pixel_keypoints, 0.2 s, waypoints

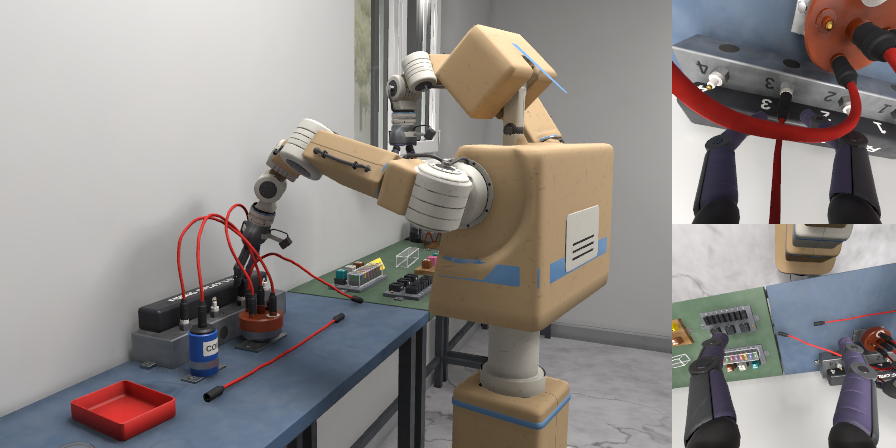R 169 -102 1504, 1 99 15, -63 12 -77, 126, tips 0 -74 146, 0 74 147. L -222 125 1411, -32 89 31, -23 25 -94, 38, tips 0 27 146, 0 -27 146. Base. Camera 465, 0 -99 -15

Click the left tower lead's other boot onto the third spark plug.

R566367500580436500549442500 L424490498404564495415552500t500500500i500500500 B500500500
